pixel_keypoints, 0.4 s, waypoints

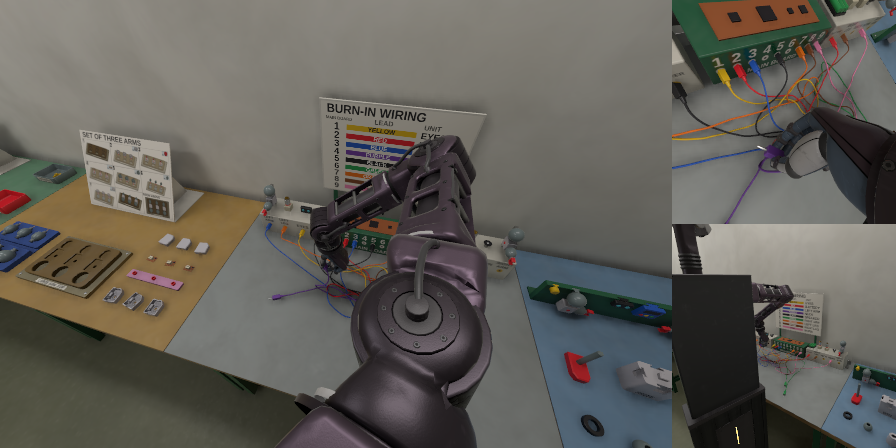R -27 121 719, -48 61 64, 87 24 43, 7, tips 12 29 104, 20 47 106, 5 49 105, -9 36 47, -18 35 42. Base. Head -60 46. Camera 714, 0 -69 -72

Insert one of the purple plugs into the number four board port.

R529536509513563541519567525t504516494i497490496m500493497r500500500l501499501 B500500500 E501500
